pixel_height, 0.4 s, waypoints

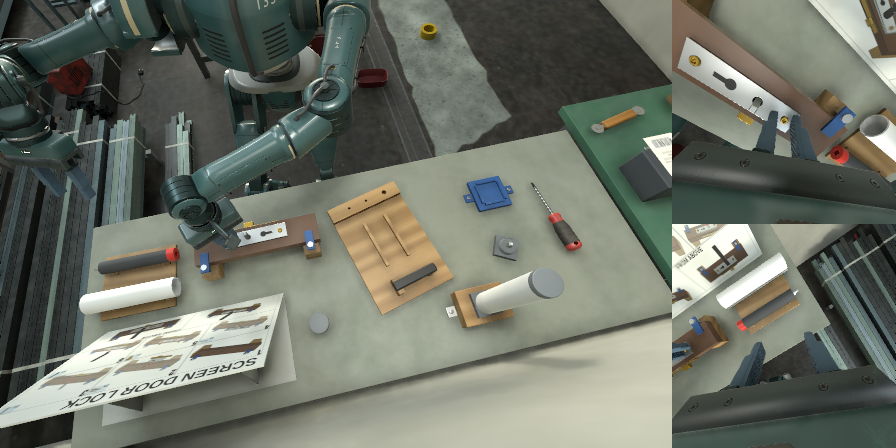R -559 527 301, -5 93 -37, -99 0 13, 56. L -275 658 239, 0 100 -1, -81 0 -59, 19. Base. Camera 740, -3 92 38, 100 3 0

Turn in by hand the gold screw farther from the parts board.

L228238082500391500500 B500500500
